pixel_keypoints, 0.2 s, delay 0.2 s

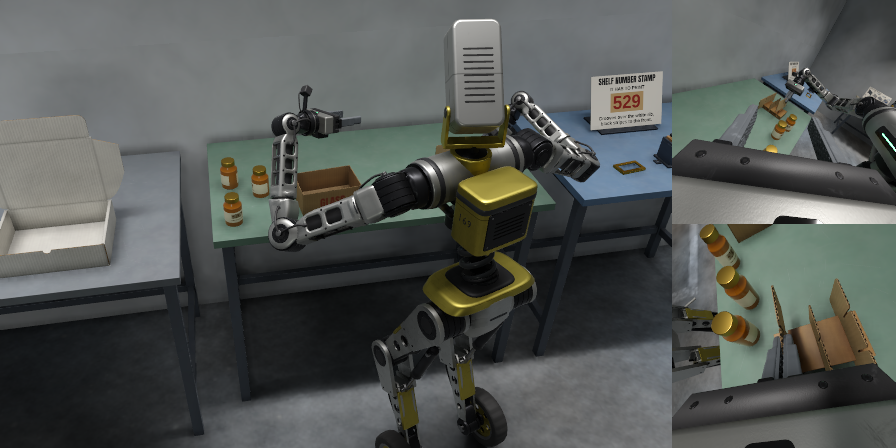R 463 -249 2117, -66 69 32, -14 -53 84, 2. L 33 -301 1797, 79 -21 57, 61 32 -72, 71. Base. Camera 1174, 1 -80 -60

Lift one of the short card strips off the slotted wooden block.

R651341501622377496621376492 L483354519520338527509340511 B500500500
